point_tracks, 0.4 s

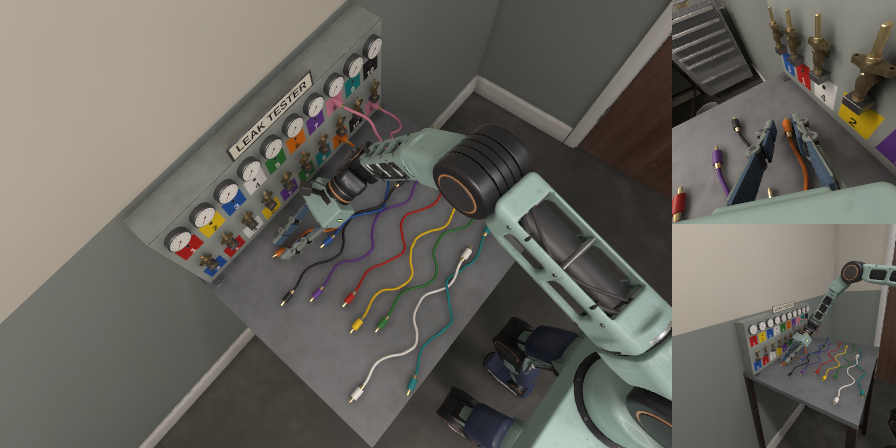R -116 49 964, -66 62 43, -50 -79 36, 29. Base. Camera 938, -10 -36 -93
0: (317.9, 211.3, 0.912)
1: (289.7, 252.6, 0.955)
2: (280.1, 235.5, 0.973)
base: (0.000, 0.000, 0.000)

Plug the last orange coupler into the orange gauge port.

0: (317.7, 214.1, 0.926)
1: (290.0, 254.6, 0.969)
2: (280.3, 237.7, 0.987)
